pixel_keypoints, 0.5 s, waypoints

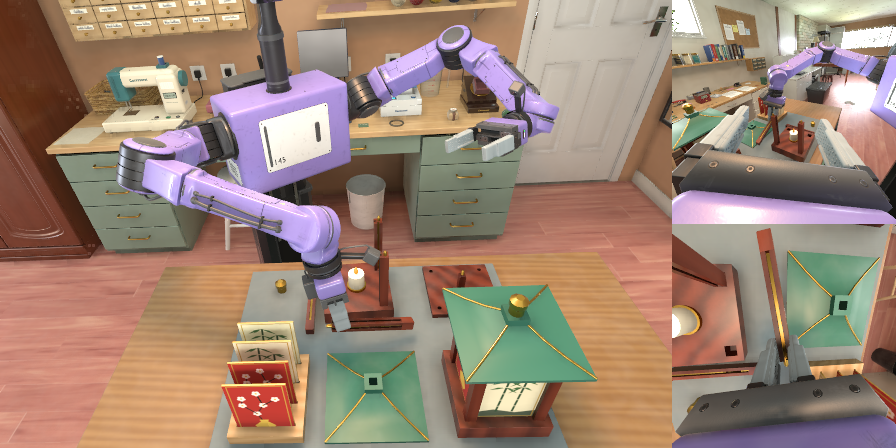R 10 184 797, 24 85 48, 17 45 -88, 17. L 275 -157 855, -85 41 -34, -48 -29 83, 94. Base. Camera 733, -7 -79 -61

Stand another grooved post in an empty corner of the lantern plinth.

R500507488495601429502606448 L671358500 B500500500
